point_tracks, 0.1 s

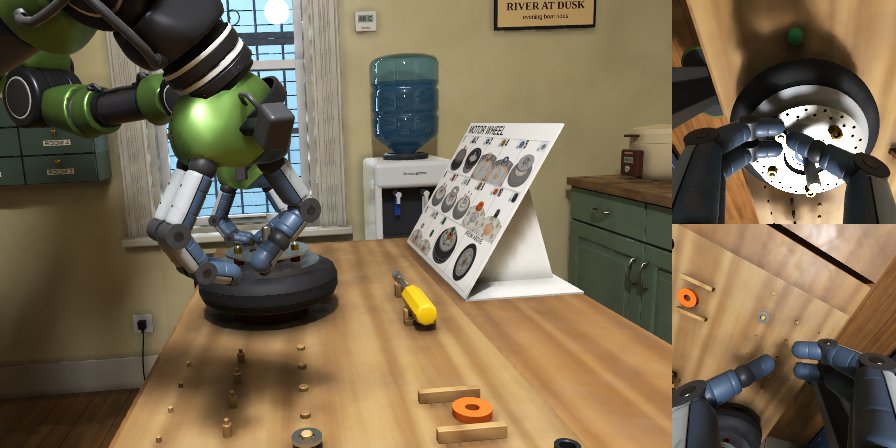R -71 41 428, 4 98 18, -81 14 -58, 16, tips 0 -17 130, 12 16 131, -12 16 131. L -124 32 834, 4 98 18, 99 -2 -12, 1, tips 0 10 129, 12 -8 130, -12 -8 129. Base. Camera 284, -4 -98 -18
0: (230.7, 117.2, 0.406)
1: (262.9, 272.3, 0.438)
2: (220.7, 281.4, 0.418)
3: (0.000, -0.017, 0.130)
4: (0.012, 0.016, 0.131)
5: (-0.012, 0.016, 0.131)
10: (246.6, 163.5, 0.812)
11: (258.9, 244.1, 0.833)
12: (245.0, 244.2, 0.835)
13: (0.000, 0.010, 0.129)
14: (0.012, -0.008, 0.130)
15: (-0.012, -0.008, 0.129)
base: (0.000, 0.000, 0.000)

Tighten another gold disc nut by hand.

0: (230.3, 117.0, 0.407)
1: (262.9, 271.9, 0.439)
2: (219.9, 281.2, 0.418)
4: (0.012, 0.015, 0.131)
10: (246.2, 162.3, 0.814)
11: (261.4, 241.6, 0.842)
12: (241.7, 244.2, 0.829)
13: (0.000, 0.014, 0.129)
14: (0.012, -0.013, 0.131)
15: (-0.012, -0.013, 0.130)
